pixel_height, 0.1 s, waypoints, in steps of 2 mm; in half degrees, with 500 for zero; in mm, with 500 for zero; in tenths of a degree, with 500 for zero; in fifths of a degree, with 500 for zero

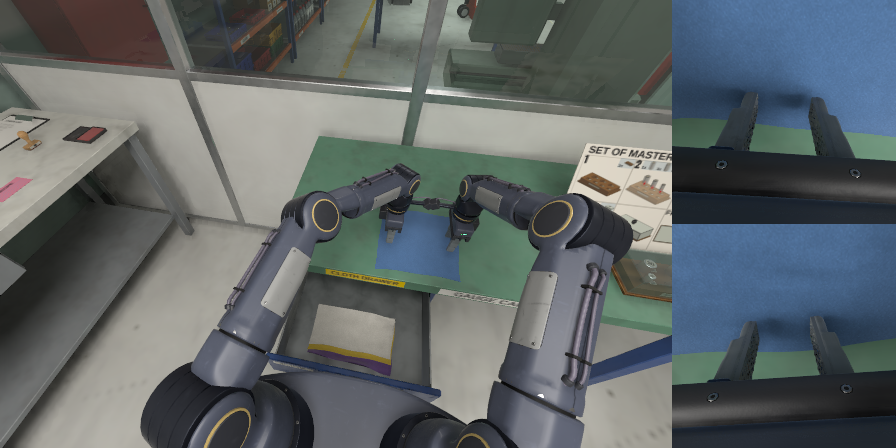R 355 709 521, 0 100 0, 18 0 98, 44. L 172 710 555, 0 100 0, -18 0 -98, 44. Base. Head 10 50. Camera 1586, 0 77 64, 100 0 0

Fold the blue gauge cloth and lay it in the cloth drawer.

R449243433500500499500 L390233436500501500500 B500500500 E499501
